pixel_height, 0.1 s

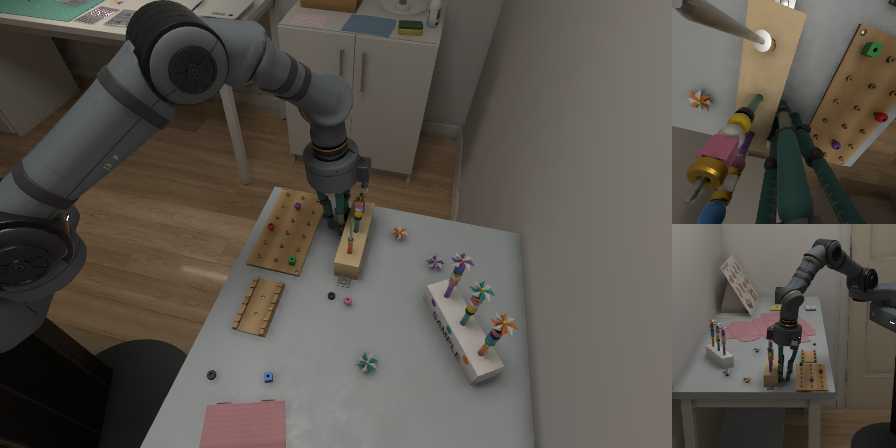R 14 632 530, 10 100 -3, -70 5 -71, 20. Base. Camera 647, 1 77 64, 100 -1 0

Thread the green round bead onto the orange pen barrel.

R338224014500500500501
